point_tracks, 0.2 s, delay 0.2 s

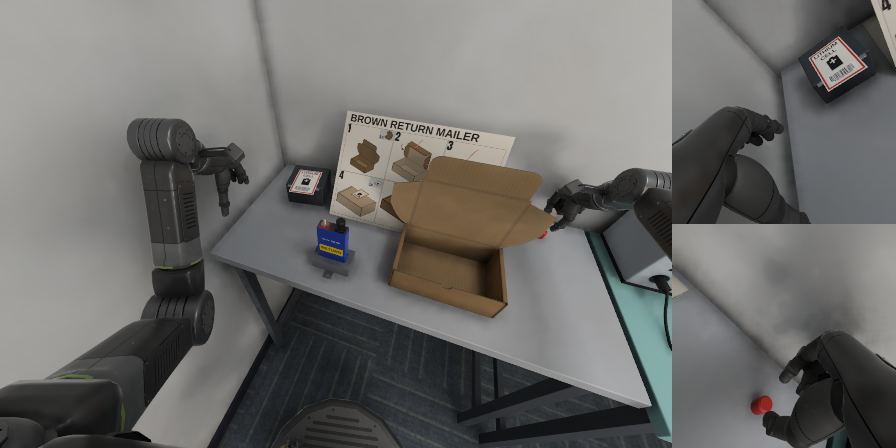R 584 -10 687, 0 68 73, 18 -72 67, 20, tips 15 22 124, 15 72 126, 7 43 74, -10 40 66, -21 39 60. L -244 -71 611, 0 69 73, -11 72 -68, 96, tips 15 12 123, 21 -106 124, 4 -106 125, -13 -107 122, -28 -104 102. Base. Camera 562, 0 -68 -73
0: (581.4, 184.2, 0.599)
1: (553.1, 224.7, 0.673)
2: (547.3, 214.1, 0.701)
3: (0.015, 0.022, 0.124)
4: (0.015, 0.072, 0.126)
5: (0.007, 0.043, 0.074)
6: (-0.010, 0.040, 0.066)
7: (-0.021, 0.039, 0.060)
10: (217.1, 148.9, 0.524)
11: (224.2, 210.0, 0.572)
12: (242.8, 179.0, 0.651)
13: (0.015, 0.012, 0.123)
14: (0.021, -0.106, 0.124)
15: (0.004, -0.106, 0.125)
16: (-0.013, -0.107, 0.122)
17: (-0.028, -0.104, 0.102)
base: (0.000, 0.000, 0.000)

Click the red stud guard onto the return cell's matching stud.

0: (573.5, 196.2, 0.627)
1: (547.0, 233.9, 0.700)
2: (541.6, 223.4, 0.728)
4: (0.015, 0.071, 0.126)
5: (0.006, 0.044, 0.074)
6: (-0.010, 0.040, 0.065)
7: (-0.021, 0.039, 0.059)
10: (217.3, 148.9, 0.524)
11: (224.3, 210.0, 0.572)
12: (242.9, 179.0, 0.651)
